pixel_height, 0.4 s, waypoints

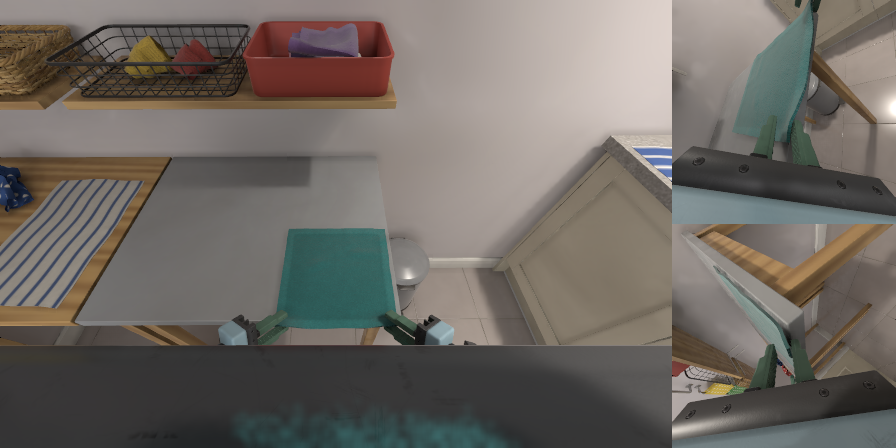R 118 563 175, -61 43 67, 0 84 -54, 21. L -117 563 175, 61 43 66, 0 84 -55, 21. Base. Head 0 52. Camera 583, 0 79 62, 100 0 0

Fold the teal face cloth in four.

R391320025500500500497 L280320025500500500497 B500500500 E500500
